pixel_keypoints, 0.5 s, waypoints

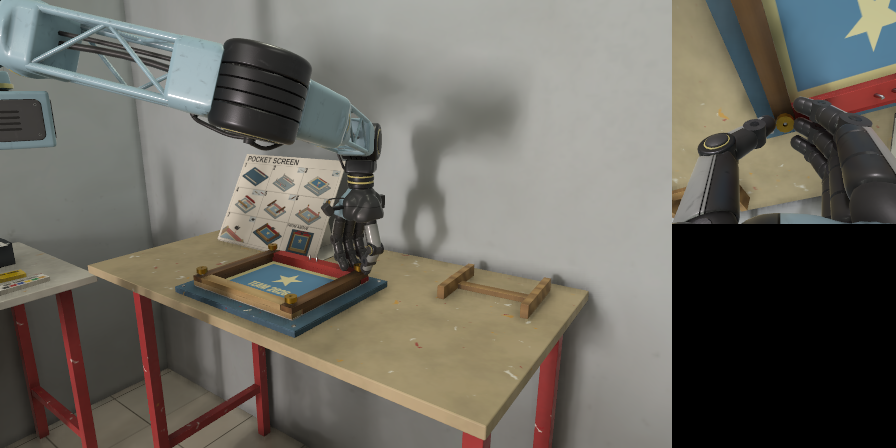R 56 87 1135, 1 97 26, -53 -22 82, 23, tips 0 -24 176, 30 20 178, 0 23 179, -30 22 178. Camera 433, -2 -97 -25

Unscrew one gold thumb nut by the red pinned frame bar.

R524479503528554514519553487t500511495i500494497m500493497r500496498
